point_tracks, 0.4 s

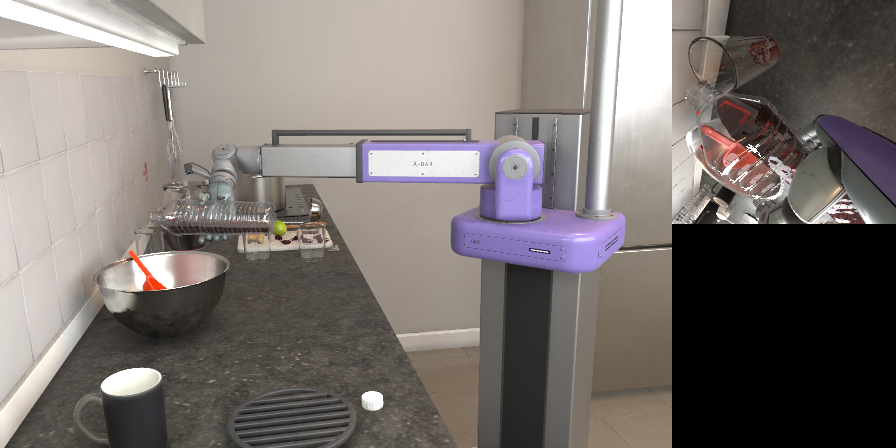R -301 -9 1381, -5 23 -97, 1 97 23, 69, tips 16 6 123, 21 94 122, 3 86 123, -13 89 119, -28 91 103. Camera 476, -3 -97 -23
0: (215.1, 208.1, 1.497)
1: (201.5, 199.8, 1.370)
2: (203.7, 238.2, 1.391)
3: (0.016, 0.006, 0.123)
4: (0.021, 0.094, 0.122)
5: (0.003, 0.086, 0.123)
6: (-0.013, 0.089, 0.119)
7: (-0.028, 0.091, 0.103)

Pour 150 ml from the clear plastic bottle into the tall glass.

0: (215.3, 210.6, 1.498)
1: (204.9, 207.7, 1.373)
2: (200.9, 238.5, 1.392)
3: (0.018, 0.049, 0.111)
4: (0.020, 0.074, 0.124)
5: (0.004, 0.069, 0.121)
6: (-0.012, 0.084, 0.119)
7: (-0.028, 0.091, 0.104)
